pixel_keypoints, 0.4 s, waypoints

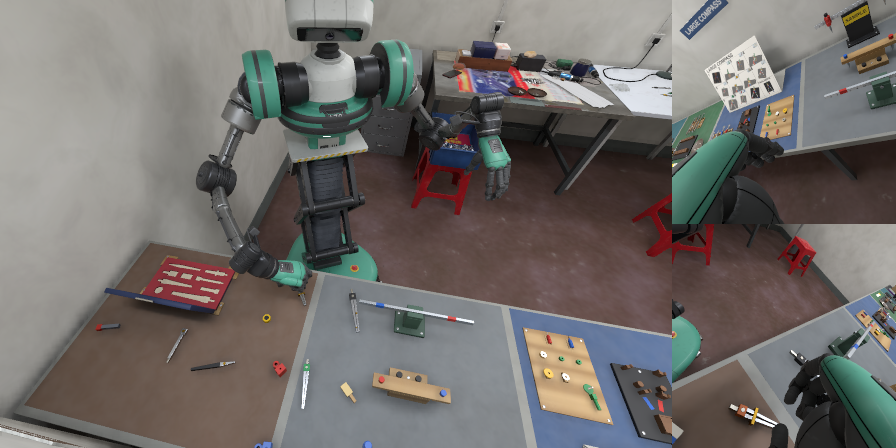R -125 180 900, -2 65 76, 97 -16 16, 11, tips 18 28 106, 18 66 107, 6 43 75, -10 40 66, -21 39 60. L 422 -119 889, -2 67 74, -28 -71 64, 96, tips 15 12 123, 21 -106 124, 4 -106 125, -13 -107 122, -28 -104 102. Base. Camera 1659, 2 -67 -74

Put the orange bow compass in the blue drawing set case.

R454555500455588501462586499t500500500i500500500m501500500r500500500l501500500 L657388498629421499652458500 B500502513
